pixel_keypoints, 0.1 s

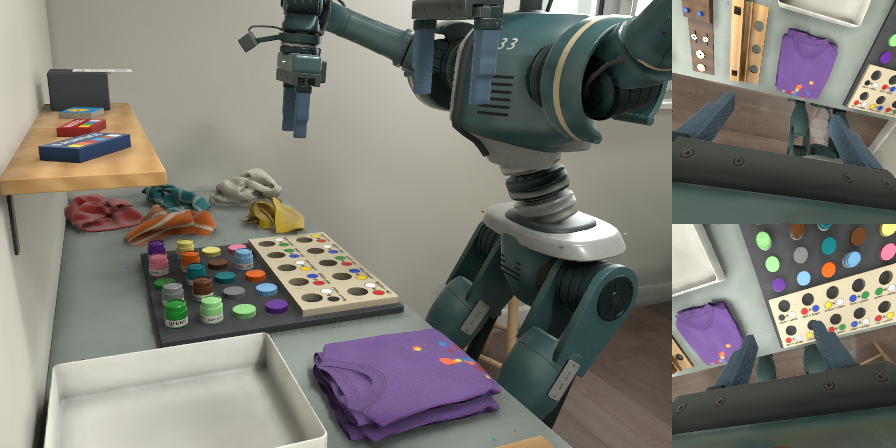R -71 -164 1026, -9 96 28, -32 -29 90, 66. L 127 -153 679, -2 96 30, -36 -28 89, 110. Base. Camera 1213, 2 -96 -30

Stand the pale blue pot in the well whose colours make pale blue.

R455281541452390546444379532 L620133500 B500500500
